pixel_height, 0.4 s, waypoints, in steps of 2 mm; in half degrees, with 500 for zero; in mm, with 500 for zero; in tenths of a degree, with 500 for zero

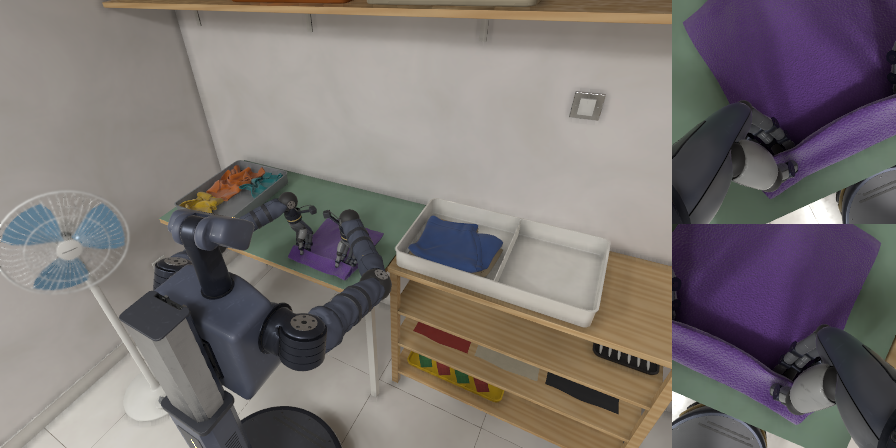R -87 1089 1194, -45 82 -36, 45 56 70, 9, tips 15 35 124, 21 59 126, 4 59 125, -13 59 122, -29 60 110. L -228 1089 1281, -13 81 -57, -44 -56 -70, 11, tips 15 -34 124, 22 -60 126, 4 -59 125, -12 -57 121, -28 -60 110. Base. Camera 1880, -6 60 80, 100 9 0

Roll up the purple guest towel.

R341262393539501478507t500497500i500504499m500504500r501504500l500505499 L305249393537499474506t500502500i499497499m500497500r500494500l501496499 B500500500
